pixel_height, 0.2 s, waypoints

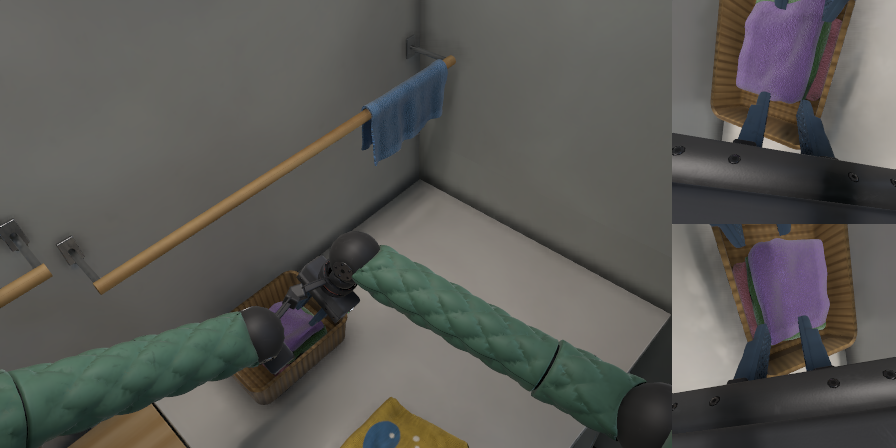R -141 889 671, -50 86 13, -61 -45 65, 30. L -212 891 605, -9 86 51, 61 45 -65, 30. Base. Camera 1037, -7 70 71, 100 10 0

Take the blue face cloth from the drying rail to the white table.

R308310153500500500500 L269342151500500500501
